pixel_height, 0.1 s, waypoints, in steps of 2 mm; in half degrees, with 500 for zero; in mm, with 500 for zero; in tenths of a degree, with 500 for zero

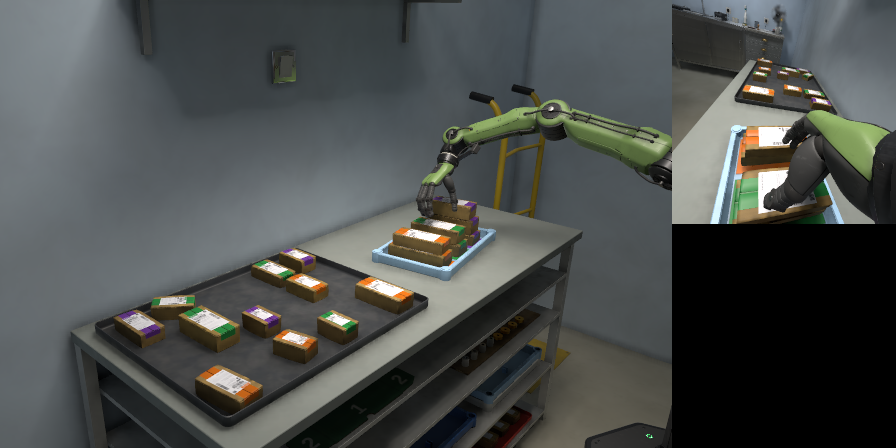R 318 544 1636, 17 94 -29, -86 1 -50, 77, tips 15 0 124, 21 93 125, 4 93 125, -13 94 122. Base. Camera 1438, 1 34 94, 100 -2 0

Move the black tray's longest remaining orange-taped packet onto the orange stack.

R441211444500502499501t500499500i500500500m500500500r500500500 B500500500
